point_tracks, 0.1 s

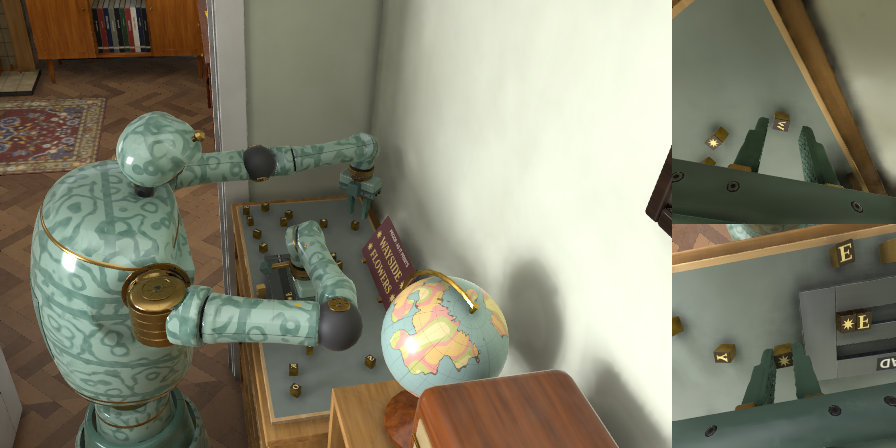R -77 205 1497, -6 81 58, -28 -57 77, 19. L 63 -35 1844, -5 82 57, 85 33 -40, 35. Base. Camera 1941, 5 -82 -58
0: (303.4, 271.2, 1.427)
1: (303.9, 316.2, 1.482)
2: (300.0, 305.0, 1.512)
10: (360.0, 175.0, 1.776)
11: (365.2, 214.1, 1.833)
12: (348.8, 208.0, 1.855)
base: (0.000, 0.000, 0.000)

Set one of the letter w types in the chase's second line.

0: (304.3, 263.7, 1.429)
1: (302.9, 307.4, 1.487)
2: (302.8, 299.3, 1.510)
10: (360.1, 175.1, 1.776)
11: (365.3, 214.2, 1.833)
12: (348.8, 208.0, 1.855)
